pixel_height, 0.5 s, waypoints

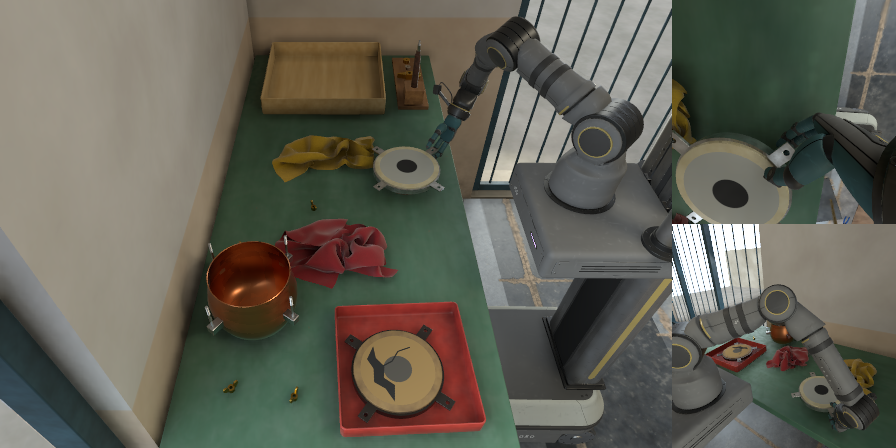R 263 895 1136, -68 34 -65, 25 94 24, 30, tips 13 18 104, 18 60 105, 4 61 105. Base. Camera 945, 0 73 69, 100 0 0

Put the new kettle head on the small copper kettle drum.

R429149050500500500482t500508500i500488500m500490500 B500500500
